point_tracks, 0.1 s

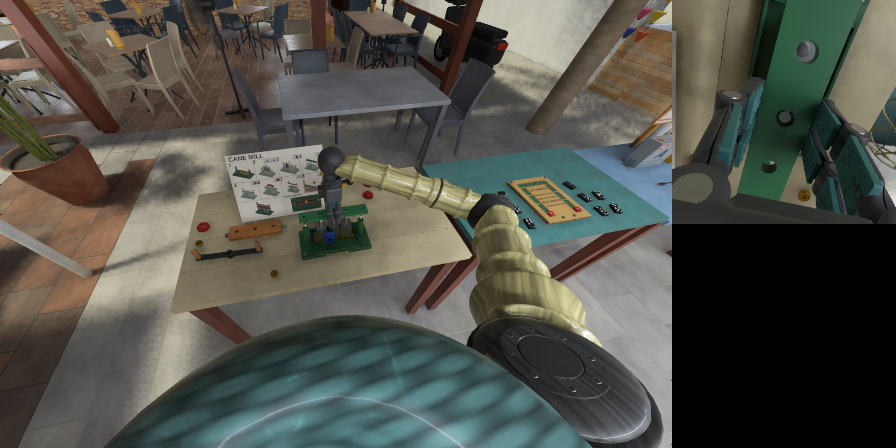R -13 -48 889, 0 63 78, 19 76 -61, 44. Base. Head -17 51. Camera 843, 0 -63 -78
0: (331.1, 187.2, 0.796)
1: (330.2, 204.5, 0.909)
2: (333.2, 216.6, 0.870)
base: (0.000, 0.000, 0.000)
head: (-0.296, 0.889)

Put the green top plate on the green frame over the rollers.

0: (331.3, 187.7, 0.797)
1: (330.6, 205.8, 0.908)
2: (333.1, 216.0, 0.875)
